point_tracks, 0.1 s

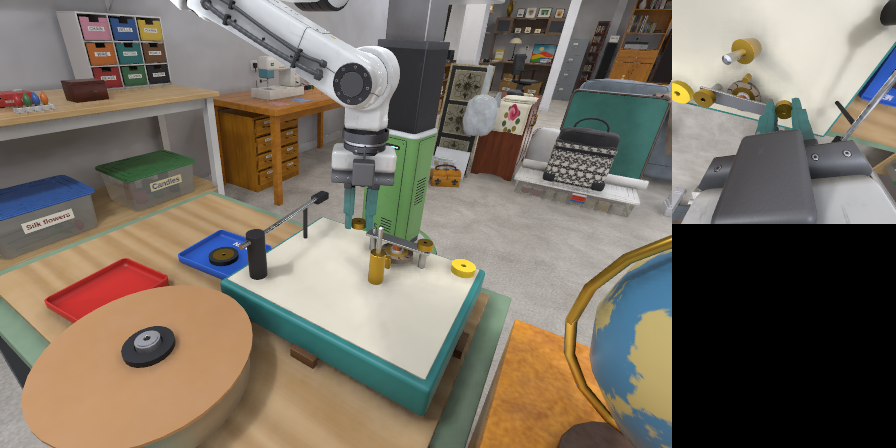R 39 -7 592, -4 88 47, -100 -6 4, 23. Base. Camera 1208, 4 -88 -47
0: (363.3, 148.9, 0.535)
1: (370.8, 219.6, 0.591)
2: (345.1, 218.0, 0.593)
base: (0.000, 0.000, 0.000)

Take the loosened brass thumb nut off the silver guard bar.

0: (356.2, 156.7, 0.537)
1: (356.7, 227.3, 0.589)
2: (346.1, 224.1, 0.598)
